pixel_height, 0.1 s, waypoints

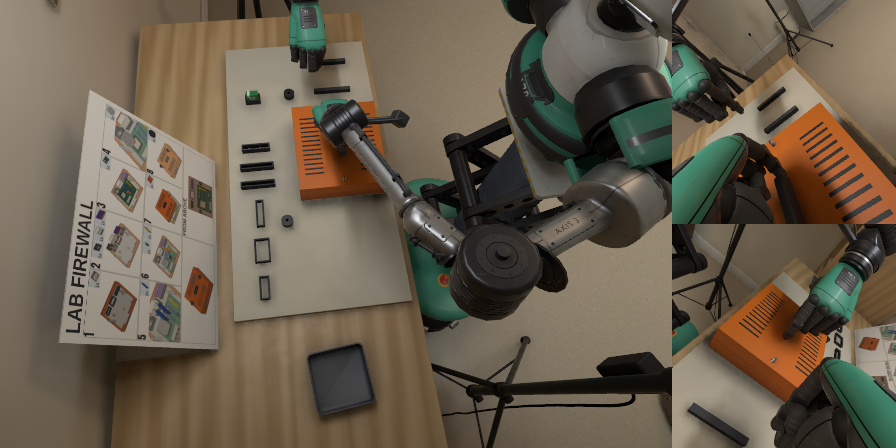R -19 740 695, -1 100 1, 13 1 -99, 0, tips 22 44 81, 17 47 124, 6 43 75, -10 40 66, -22 39 60. L 35 760 516, 0 100 0, 13 0 -99, 35, tips 15 -12 124, 15 -80 125, 6 -44 72, -10 -40 63, -21 -39 57. Base. Camera 850, 3 92 38, 100 -4 0

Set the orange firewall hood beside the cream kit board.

R315065110500499500500t500500500i499501501m500500500r500500500l500500500 L339134103500498500486t502467493i503533492m500500498r500500498l501499497 B500500500
